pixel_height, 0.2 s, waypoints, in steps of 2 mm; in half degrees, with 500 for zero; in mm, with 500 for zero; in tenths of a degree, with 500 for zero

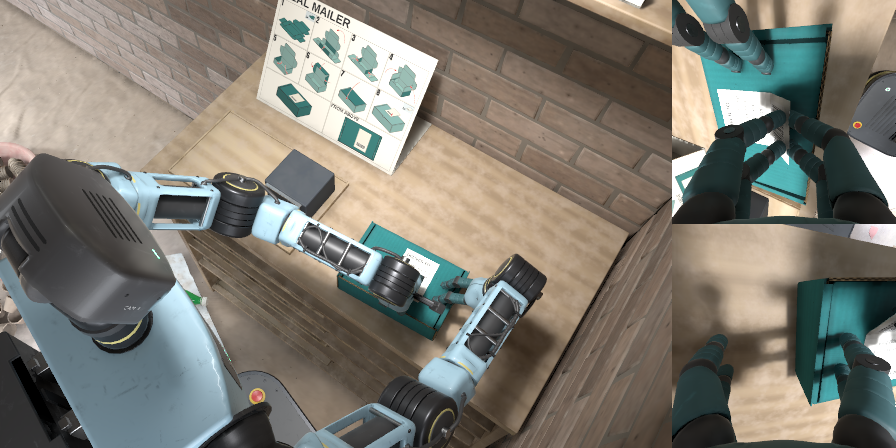R 258 1121 399, -18 98 11, -83 -21 51, 112, tips 18 -66 131, 19 65 132, -19 65 131, -19 -66 131. L 124 1097 429, 17 94 29, -49 33 -81, 0, tips 18 6 131, 19 -5 129, -19 -5 129, -19 7 131. Base. Camera 1989, -1 88 47, 100 1 0

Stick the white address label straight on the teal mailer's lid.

R468309433499500499500t500500500i500500499m500495502r500500500 L401292440477500513500t500475484i500532476m500533475r500467475 B500500500
